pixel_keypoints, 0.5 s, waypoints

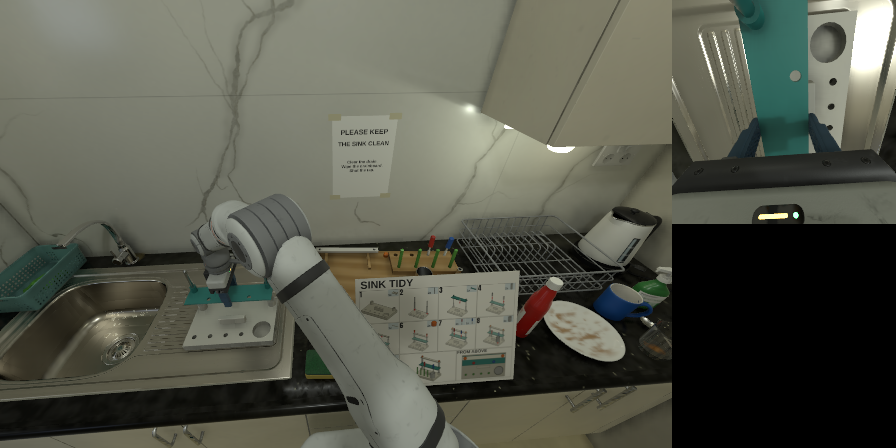R -326 216 794, 0 79 61, 7 61 -79, 59. Base. Camera 1634, 0 -80 -61

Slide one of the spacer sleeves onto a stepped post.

R384563500398585506390622494 B500500500
